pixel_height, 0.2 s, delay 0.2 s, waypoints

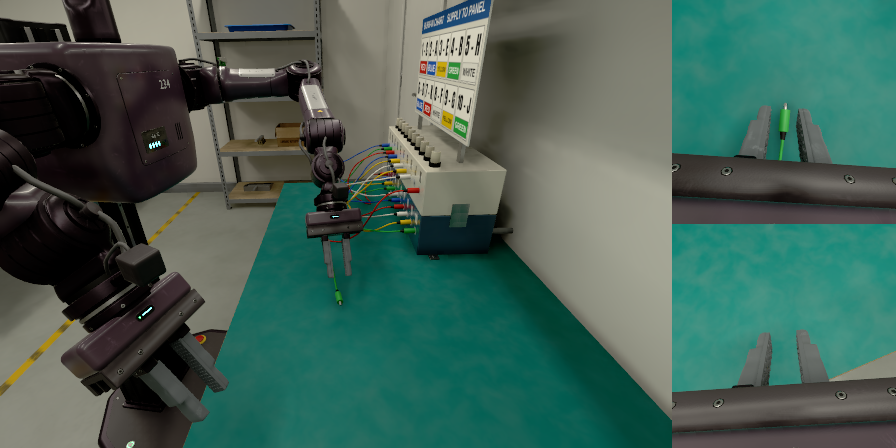R -143 310 217, 55 82 -18, -31 0 -95, 23. L -1 381 531, 10 82 -57, -98 0 -18, 24. Base. Camera 449, -1 46 89, 100 2 0

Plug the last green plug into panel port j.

R205392140500500500500 L337275059500503500500 B500500500
